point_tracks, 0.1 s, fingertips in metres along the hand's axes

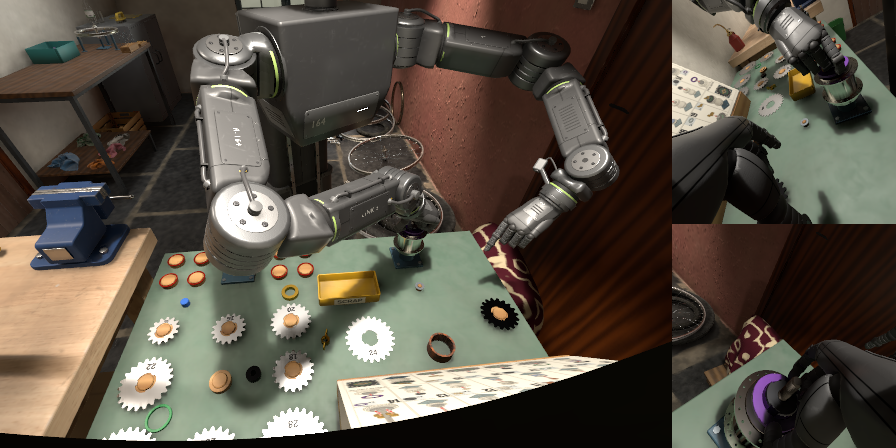R 183 7 733, -7 61 79, 93 -25 27, 31, tips 12 10 91, 13 69 92, 5 38 54, -8 35 48, -18 35 44. L 368 35 672, -5 66 75, 89 -31 33, 61, tips 12 11 103, 12 -89 104, 5 -37 63, -8 -34 56, -18 -33 50. Base. Camera 1404, 0 -75 -66
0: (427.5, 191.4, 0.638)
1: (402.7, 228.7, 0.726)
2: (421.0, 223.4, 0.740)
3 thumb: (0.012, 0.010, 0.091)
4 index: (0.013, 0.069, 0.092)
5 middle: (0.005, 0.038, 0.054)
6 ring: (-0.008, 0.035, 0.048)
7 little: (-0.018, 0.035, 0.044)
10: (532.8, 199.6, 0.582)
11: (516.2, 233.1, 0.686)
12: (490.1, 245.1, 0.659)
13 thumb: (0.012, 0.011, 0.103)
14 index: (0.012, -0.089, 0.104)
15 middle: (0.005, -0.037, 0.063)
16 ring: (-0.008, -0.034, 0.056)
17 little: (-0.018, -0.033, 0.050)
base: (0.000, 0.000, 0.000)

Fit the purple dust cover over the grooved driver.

0: (428.1, 190.7, 0.636)
1: (403.0, 228.2, 0.724)
2: (421.6, 222.8, 0.738)
3 thumb: (0.012, 0.009, 0.091)
4 index: (0.013, 0.070, 0.092)
5 middle: (0.006, 0.038, 0.054)
7 little: (-0.018, 0.034, 0.044)
10: (537.8, 212.2, 0.572)
11: (517.8, 243.0, 0.678)
12: (493.7, 257.2, 0.647)
13 thumb: (0.012, 0.011, 0.104)
15 middle: (0.005, -0.037, 0.062)
16 ring: (-0.008, -0.033, 0.056)
